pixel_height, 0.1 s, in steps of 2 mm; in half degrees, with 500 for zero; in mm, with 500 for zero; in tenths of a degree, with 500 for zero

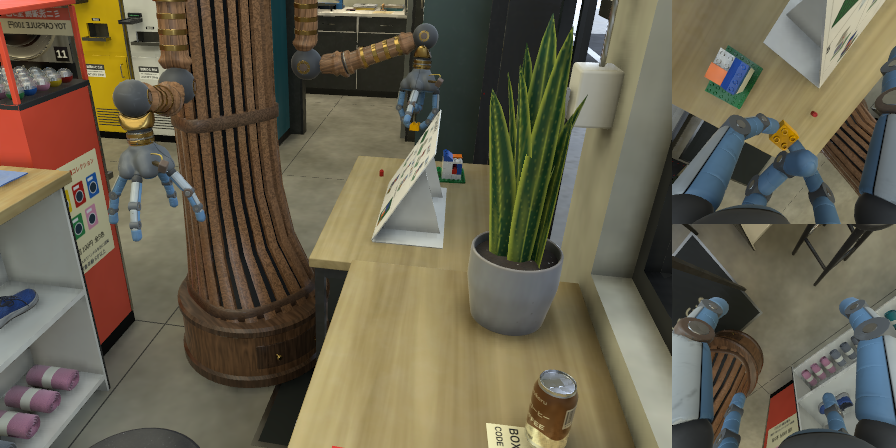R -430 589 1209, 7 99 -9, -99 8 10, 195, tips 0 -110 179, 109 0 179, 0 109 179, -109 0 179. L 274 548 1859, -7 98 -17, -33 -19 -92, 106, tips 0 151 152, 24 1 179, 0 26 114, -22 0 179. Base. Camera 1487, 0 45 89, 100 0 0

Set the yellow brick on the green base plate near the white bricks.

R156215449 L423125460501495499501i490500495m500500500r510500495 B500500500
